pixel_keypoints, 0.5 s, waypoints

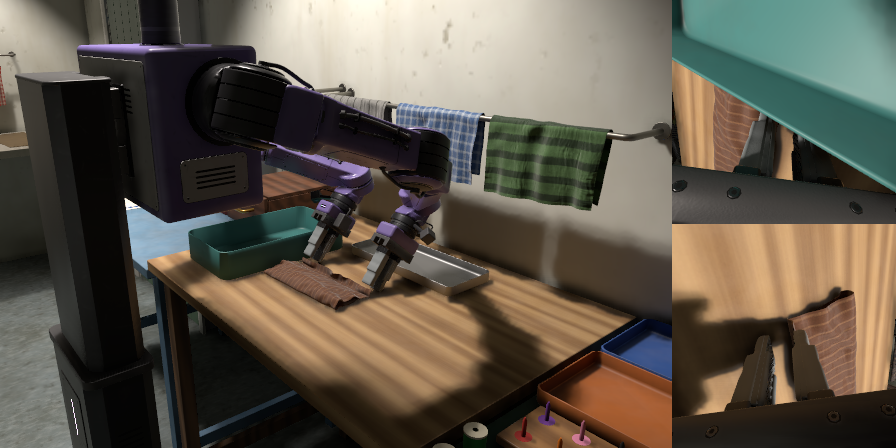R 80 124 1236, -49 86 -12, -62 -44 -65, 20. L -52 72 1393, -49 87 -12, 63 44 64, 20. Base. Camera 536, -1 -95 -32

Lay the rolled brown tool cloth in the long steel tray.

R565509503547587508536579508 L505475502488545506477537506 B500500500
